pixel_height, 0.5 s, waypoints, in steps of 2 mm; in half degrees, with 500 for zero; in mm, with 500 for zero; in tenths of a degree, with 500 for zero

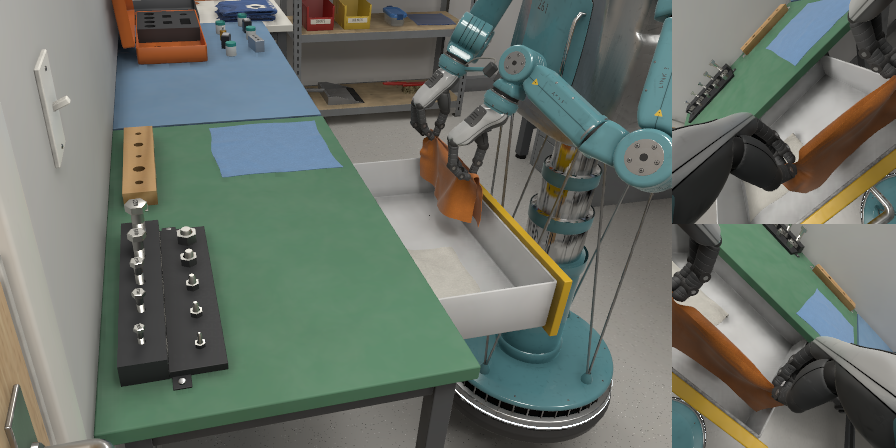R 236 568 1296, 19 98 5, -95 19 -25, 0, tips 15 42 123, 21 55 125, 4 53 124. L 283 568 1116, 19 98 5, 95 -20 26, 0, tips 15 -40 123, 21 -54 124, 5 -56 123. Base. Camera 1430, 2 53 85, 100 -4 0

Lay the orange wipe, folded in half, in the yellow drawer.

R433137424t501508497i499493497m500499500 L468176424500500500499t501493498i500505498m500501500 B500500500
